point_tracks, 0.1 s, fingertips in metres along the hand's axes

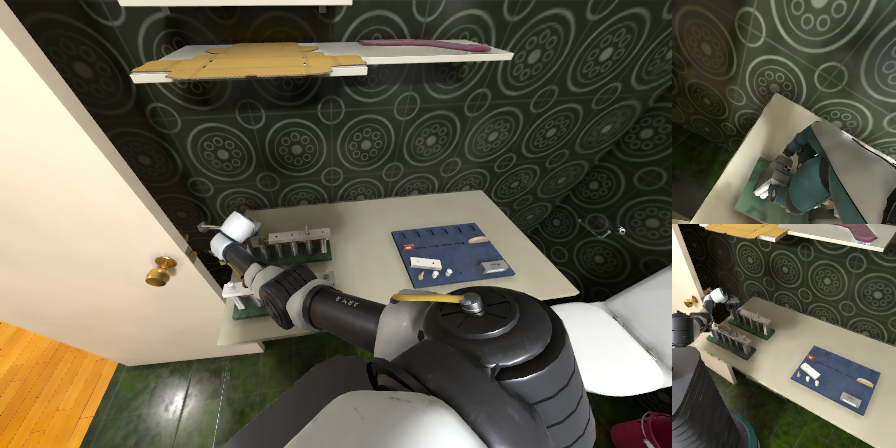R -339 68 842, -17 70 69, -12 -71 69, 20, tips 15 23 124, 15 69 125, 7 45 63, -10 43 56, -22 41 51. Base. Head -38 46. Camera 764, 0 -69 -72
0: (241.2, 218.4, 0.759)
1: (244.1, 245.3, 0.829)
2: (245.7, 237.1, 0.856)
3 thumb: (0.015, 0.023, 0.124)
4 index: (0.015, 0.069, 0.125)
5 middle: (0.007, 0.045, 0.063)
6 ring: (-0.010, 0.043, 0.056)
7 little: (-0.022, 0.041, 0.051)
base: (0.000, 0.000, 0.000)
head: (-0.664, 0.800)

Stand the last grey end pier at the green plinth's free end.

0: (241.3, 218.6, 0.760)
1: (244.5, 243.8, 0.835)
2: (245.5, 238.8, 0.852)
3 thumb: (0.017, 0.044, 0.119)
4 index: (0.018, 0.048, 0.119)
6 ring: (-0.011, 0.043, 0.056)
7 little: (-0.021, 0.041, 0.051)
